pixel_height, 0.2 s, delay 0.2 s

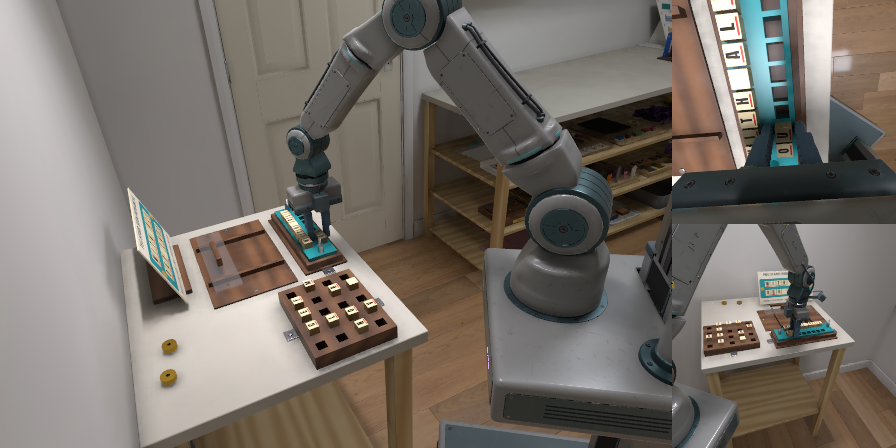R -87 570 928, 0 100 -1, 91 1 41, 26. Base. Camera 615, -4 51 86, 100 8 0

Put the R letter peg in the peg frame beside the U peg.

R317225064500500500500 B500500500
